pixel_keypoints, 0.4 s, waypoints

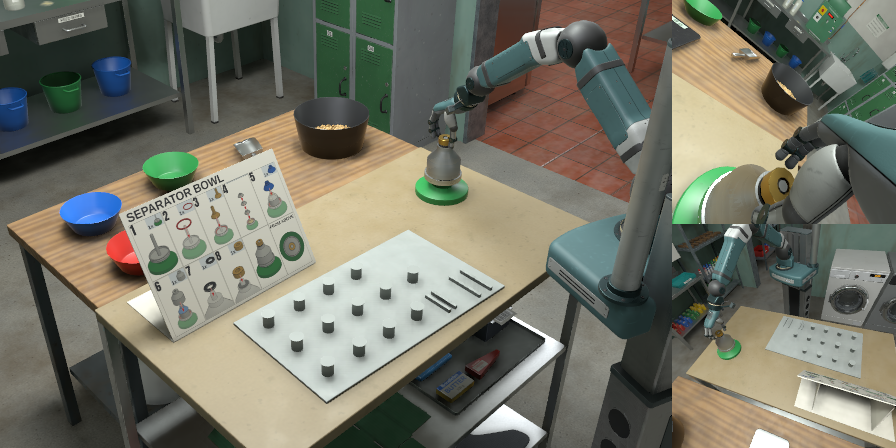R 292 -234 2133, 0 83 56, -49 -48 72, 55, tips 16 10 125, 24 81 126, 6 81 125. Base. Camera 1158, 0 -83 -55

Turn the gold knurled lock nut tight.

R608308504612376506597360503t499502500i500500500m500500500
